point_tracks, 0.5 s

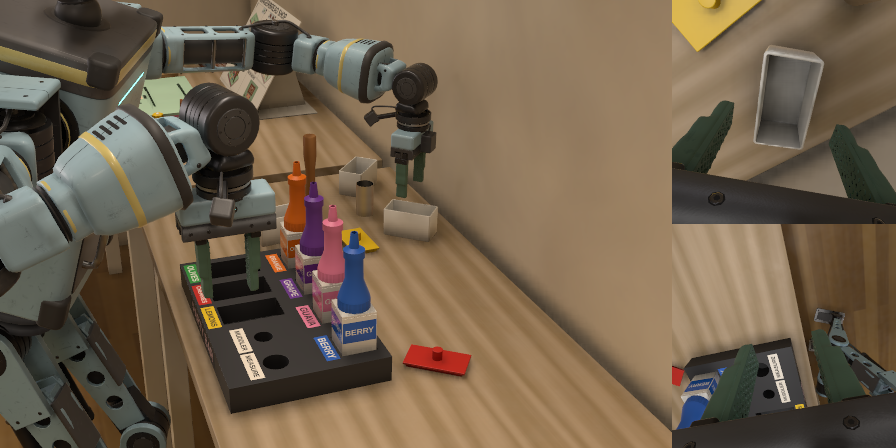R -129 71 1101, 1 90 43, -95 15 -29, 45. L 150 -82 1835, -1 90 44, 44 -39 81, 79. Base. Camera 829, -1 -90 -43
0: (223.0, 190.5, 1.049)
1: (255.0, 277.0, 1.110)
2: (202.3, 285.8, 1.091)
10: (411.9, 126.2, 1.782)
11: (418.3, 173.7, 1.875)
12: (399.8, 191.2, 1.795)
base: (0.000, 0.000, 0.000)

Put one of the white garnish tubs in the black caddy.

0: (222.8, 190.6, 1.049)
1: (254.8, 277.1, 1.110)
2: (202.2, 285.9, 1.091)
10: (411.8, 134.2, 1.792)
11: (416.9, 180.6, 1.886)
12: (401.5, 199.0, 1.804)
